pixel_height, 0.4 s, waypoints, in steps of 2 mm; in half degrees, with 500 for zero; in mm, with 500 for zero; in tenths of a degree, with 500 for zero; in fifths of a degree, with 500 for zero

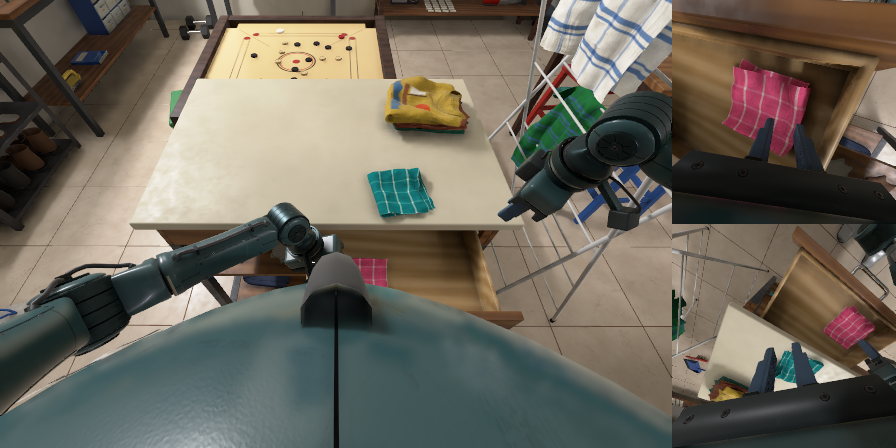R 299 414 322, -7 97 25, -70 12 -70, 23. L -7 637 307, 37 93 -1, -93 37 0, 28. Base. Head 0 55. Camera 1352, 0 82 57, 100 0 0

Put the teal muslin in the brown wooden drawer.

R508206469500502500500 L317252405500500500500 B500500500
